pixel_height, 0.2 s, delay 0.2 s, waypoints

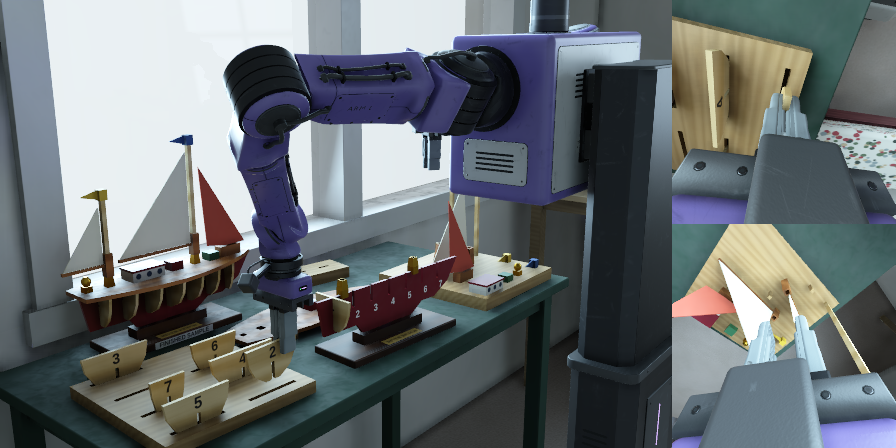R 226 317 1871, 0 100 0, -23 0 97, 24. L -95 503 1209, 0 100 0, 73 0 -68, 5. Base. Camera 598, 0 24 97, 100 2 0

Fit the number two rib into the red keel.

R430163281500501500500 L281292167500447500495 B500500499
